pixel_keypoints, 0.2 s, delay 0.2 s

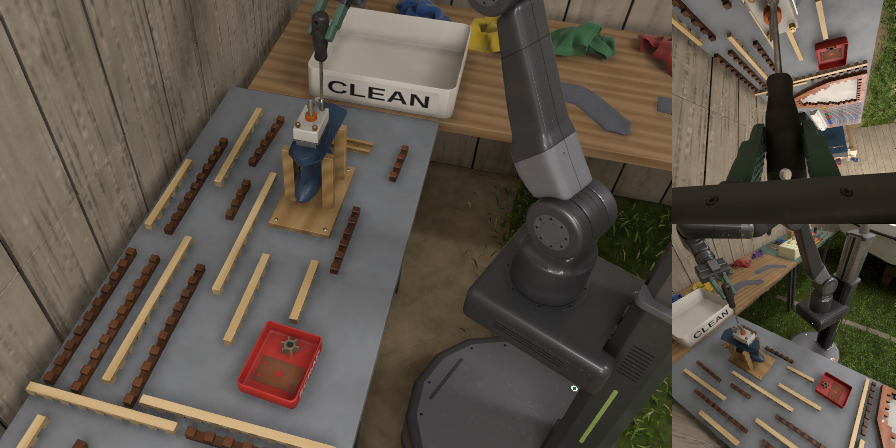R -29 -382 1255, -39 92 7, 85 39 -36, 32. Base. Camera 1115, 0 -67 -74

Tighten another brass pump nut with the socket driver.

R508136501480212497488216506 B500500500
